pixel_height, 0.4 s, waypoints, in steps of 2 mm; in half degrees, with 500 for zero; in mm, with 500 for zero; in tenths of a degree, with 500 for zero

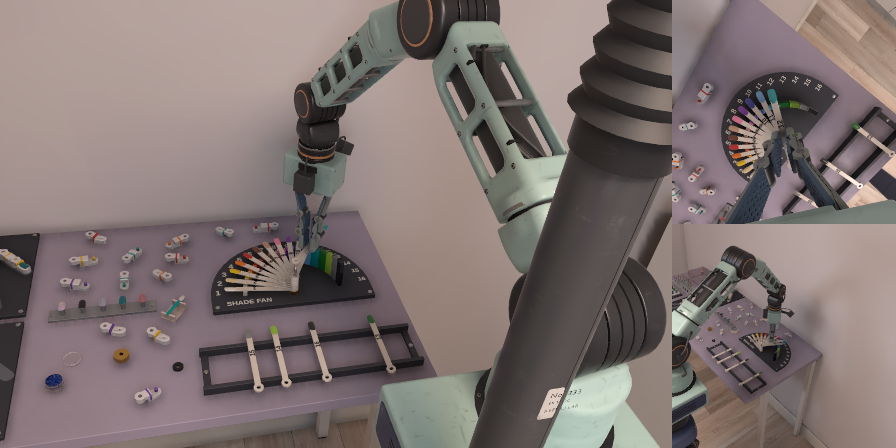R 15 738 976, 0 100 -1, 91 -1 -41, 9. Base. Camera 1626, 5 58 81, 100 -9 0

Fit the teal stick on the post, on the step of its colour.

R309237443501500500491 B500500500
